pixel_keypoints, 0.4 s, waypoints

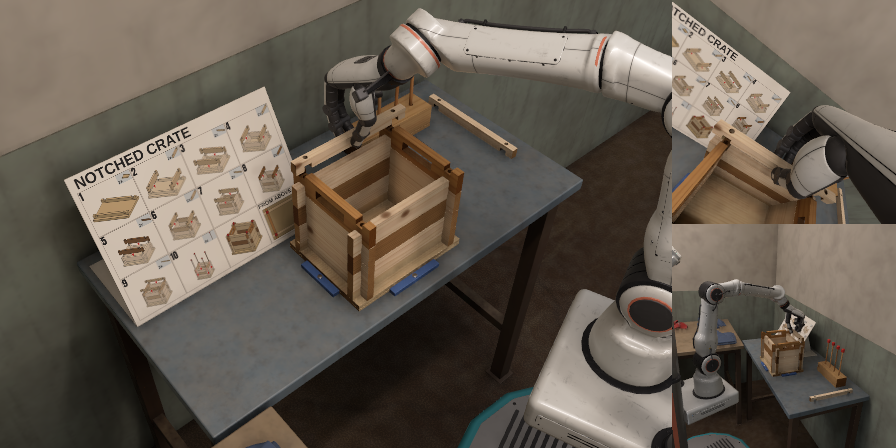R 27 -169 1392, -2 68 73, -64 -57 51, 10, tips 22 49 176, 34 80 178, 9 81 177, -15 60 80, -32 60 73. Base. Camera 1925, 0 -69 -72

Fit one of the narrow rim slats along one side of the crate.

R515287502516370504510362500t503526491i498488496m499487494r500500500l501500500 B500500500
